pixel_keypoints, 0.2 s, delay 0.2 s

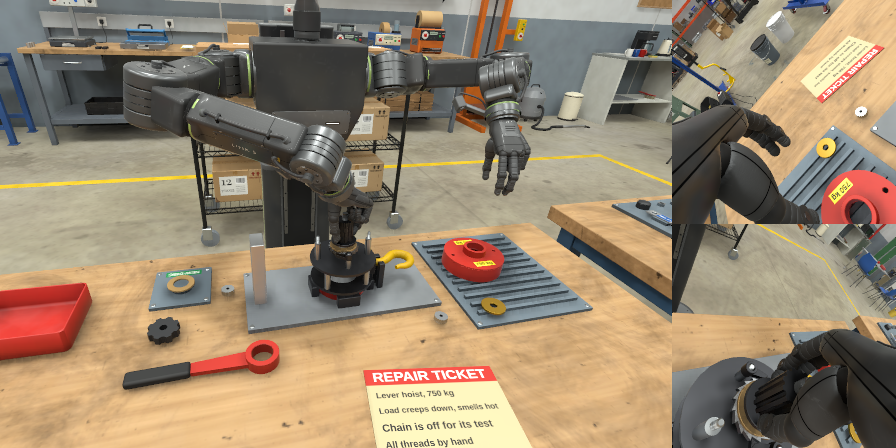R 16 15 733, -5 87 49, 62 -36 70, 29, tips 13 18 104, 20 59 105, 5 59 105, -8 36 47, -19 35 43. L 309 -82 762, -4 87 48, -8 -48 87, 60, tips 12 -3 105, 20 -76 105, 5 -76 106, -8 -34 55, -18 -33 50. Base. Camera 508, 4 -87 -49

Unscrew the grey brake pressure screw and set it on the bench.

R511421500494515506519506494t501498500i500504500m500504500r500499500l500499500 L671344500646424503666449496t500500500i500500500m500500500r500500500l500500500 B500500500
